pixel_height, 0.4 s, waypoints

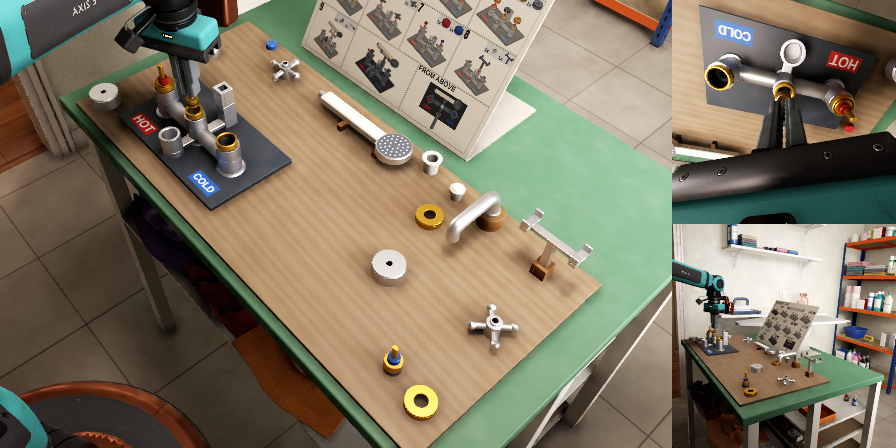R -221 662 809, 0 100 0, -93 0 38, 5. Camera 790, 1 78 63, 100 -1 0

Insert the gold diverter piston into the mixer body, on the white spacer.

R190091117500500500495
